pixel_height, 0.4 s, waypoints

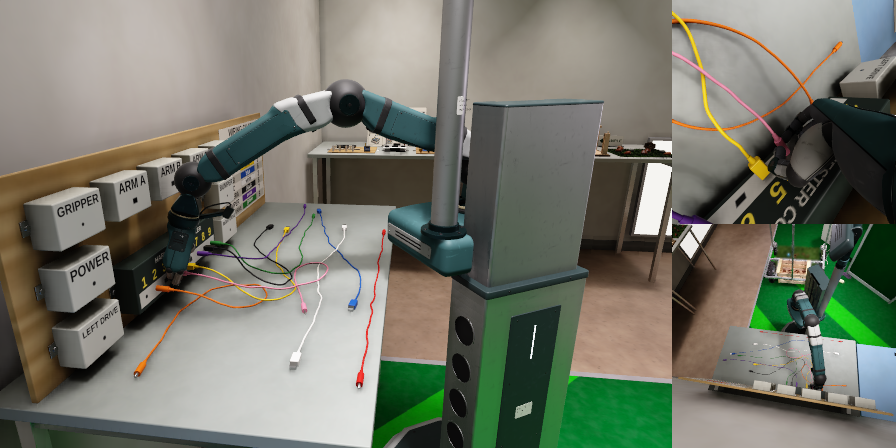R -363 430 962, -29 78 56, -15 54 -83, 4, tips 19 32 106, 18 57 109, 7 45 63. Base. Camera 491, 0 31 95, 100 1 0

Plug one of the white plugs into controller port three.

R182268083499502500504t498499501i499502499m500498512 B500500500
